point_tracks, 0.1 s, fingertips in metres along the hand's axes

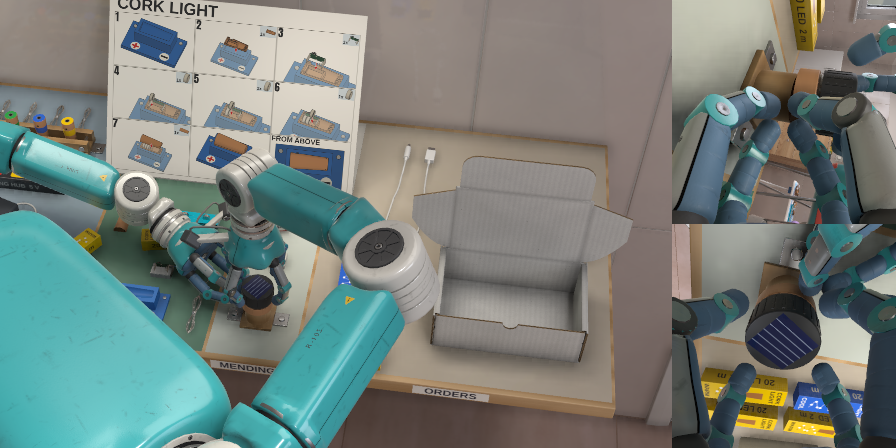R -115 88 1630, -1 68 73, 64 -56 53, 61, tips 0 -37 123, 37 0 123, 0 37 123, -37 0 123. L -143 97 1679, 75 63 -17, 61 -77 -19, 12, tips 0 13 123, 12 0 123, 0 -13 123, -13 0 123. Base. Camera 1320, 1 -69 -72
0: (252.3, 227.6, 1.542)
1: (237.1, 300.2, 1.608)
2: (274.7, 267.8, 1.651)
3 thumb: (0.000, -0.037, 0.123)
4 index: (0.037, 0.000, 0.123)
5 middle: (0.000, 0.037, 0.123)
6 ring: (-0.037, 0.000, 0.123)
10: (180.9, 236.6, 1.699)
11: (245.8, 279.4, 1.676)
12: (233.0, 295.8, 1.682)
13 thumb: (0.000, 0.013, 0.123)
14 index: (0.012, 0.000, 0.123)
15 middle: (0.000, -0.013, 0.123)
16 ring: (-0.013, 0.000, 0.123)
base: (0.000, 0.000, 0.000)

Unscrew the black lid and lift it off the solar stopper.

0: (251.9, 227.5, 1.543)
1: (230.1, 292.5, 1.619)
2: (281.3, 275.5, 1.642)
10: (181.6, 237.4, 1.698)
11: (246.6, 280.2, 1.675)
12: (233.8, 296.7, 1.682)
13 thumb: (0.000, 0.012, 0.123)
14 index: (0.013, 0.000, 0.122)
15 middle: (0.000, -0.013, 0.124)
16 ring: (-0.018, 0.000, 0.126)
